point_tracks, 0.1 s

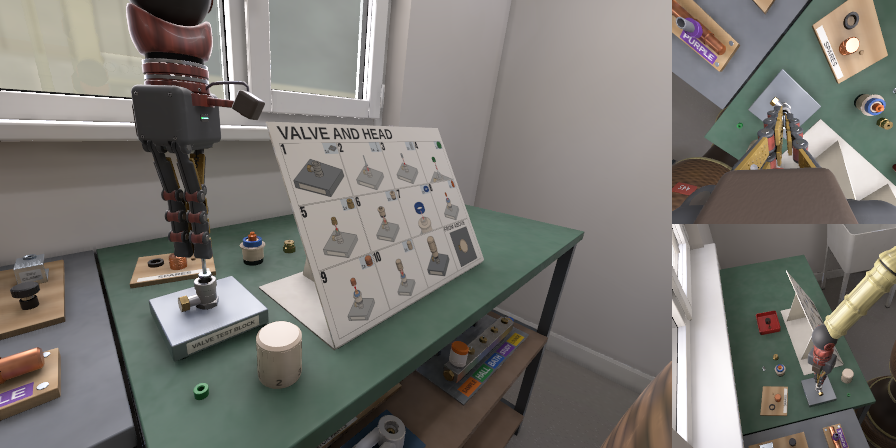R -179 23 391, -4 95 31, 8 -31 95, 3. Base. Camera 1046, 4 -95 -31
0: (184.1, 143.9, 0.354)
1: (190.3, 244.2, 0.380)
2: (199.6, 237.6, 0.402)
base: (0.000, 0.000, 0.000)

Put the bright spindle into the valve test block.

0: (185.2, 149.0, 0.356)
1: (191.9, 247.8, 0.383)
2: (199.8, 242.0, 0.402)
